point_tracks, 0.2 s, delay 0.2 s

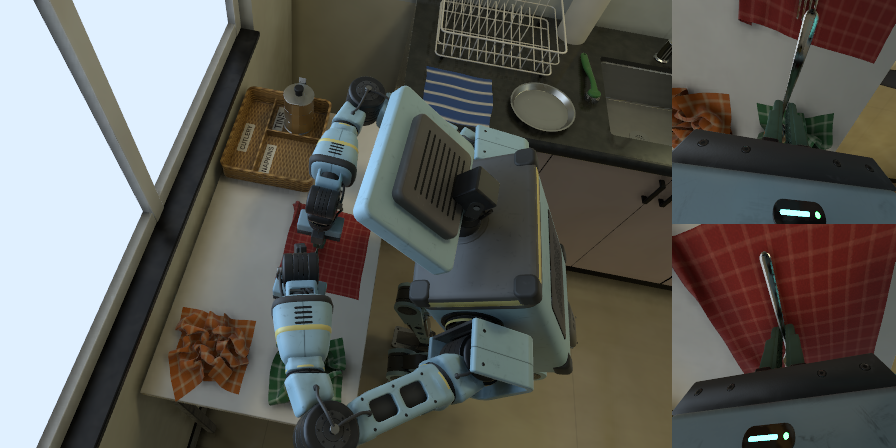R -46 51 1312, -8 49 87, 98 21 -3, 7. L -86 194 1152, -7 49 87, 98 21 -4, 6. Base. Camera 1183, 7 -50 -87
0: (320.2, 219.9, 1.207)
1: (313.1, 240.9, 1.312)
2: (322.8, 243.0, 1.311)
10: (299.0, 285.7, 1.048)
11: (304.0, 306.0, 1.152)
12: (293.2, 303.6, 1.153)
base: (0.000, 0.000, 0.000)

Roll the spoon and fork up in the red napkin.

0: (320.2, 220.7, 1.211)
1: (313.5, 241.7, 1.315)
2: (322.3, 243.6, 1.315)
10: (299.1, 285.7, 1.048)
11: (303.8, 306.0, 1.152)
12: (293.3, 303.7, 1.152)
